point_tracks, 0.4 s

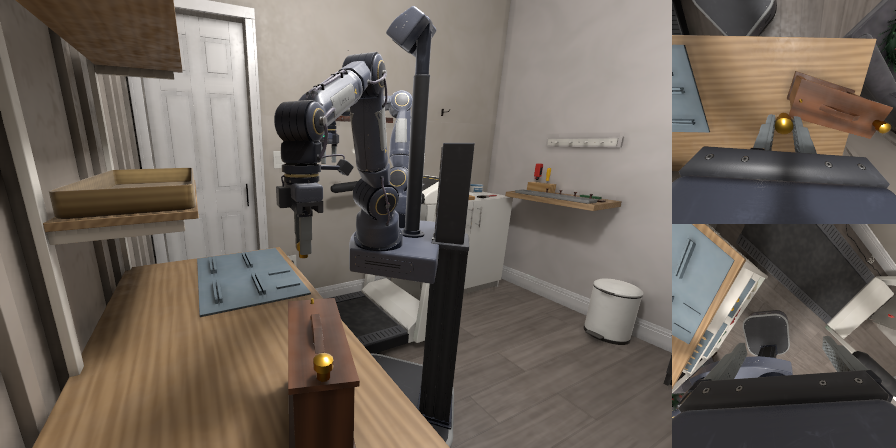R -32 -290 1409, 0 97 25, 37 -23 90, 110. L -62 40 588, -1 97 26, 35 24 -91, 25. Base. Camera 471, 0 -97 -25
0: (327.7, 132.3, 1.379)
1: (322.2, 160.4, 1.350)
2: (333.2, 158.9, 1.467)
10: (300.9, 181.1, 0.557)
11: (305.3, 247.8, 0.567)
12: (299.4, 240.7, 0.608)
base: (0.000, 0.000, 0.000)

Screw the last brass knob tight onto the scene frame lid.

0: (327.7, 132.2, 1.378)
1: (322.1, 160.3, 1.350)
2: (333.2, 158.9, 1.467)
10: (309.8, 204.6, 0.535)
11: (313.0, 270.9, 0.557)
12: (308.8, 266.9, 0.575)
